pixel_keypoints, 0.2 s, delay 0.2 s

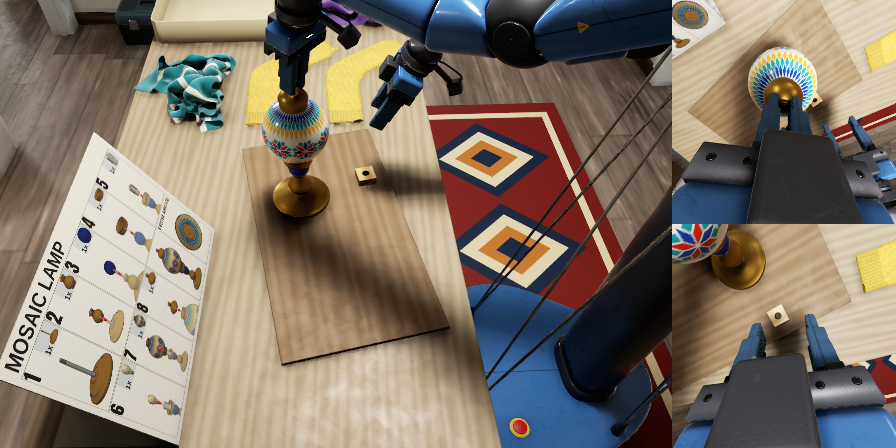R 84 -218 1043, -43 54 72, 9 -77 63, 50. L -74 -239 899, -13 55 83, 60 -62 50, 14. Base. Camera 848, 0 -63 -78

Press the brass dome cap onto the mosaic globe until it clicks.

R573264501540350501542316501 L460191496459280492451288500 B500500500
